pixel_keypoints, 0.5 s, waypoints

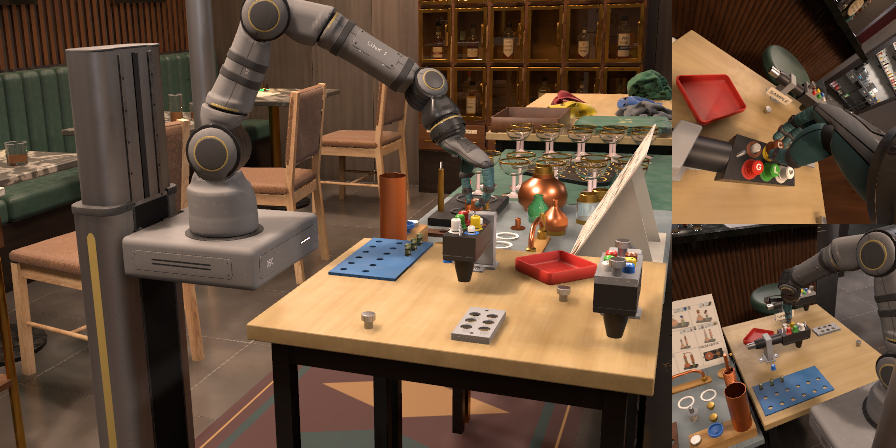R 247 -44 1479, 2 97 26, 67 17 -72, 11, tips 13 28 105, 20 52 106, 5 52 106. Base. Camera 488, -3 -97 -25

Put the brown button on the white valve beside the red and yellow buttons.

R641372509637471506644474510t500505499i500497499m500498499 B500500500
